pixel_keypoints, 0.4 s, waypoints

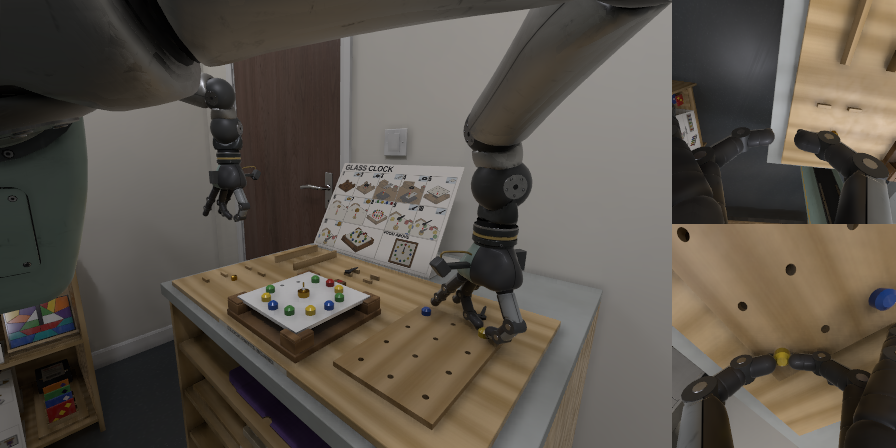R 232 171 504, 0 97 23, -27 -22 94, 11, tips 0 -17 128, 23 100 132, 0 12 130, -23 99 132. L -272 -10 845, 0 98 21, 75 14 -64, 18, tips 0 19 129, 23 -103 129, 0 -17 130, -23 -102 129. Base. Camera 303, 0 -98 -22

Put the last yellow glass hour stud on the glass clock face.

R648528497645642507636633487t500503499i500490508m500495498r500490507 L394425500400495503394492497t500500500i500500500m500501500r500499499 B500500500
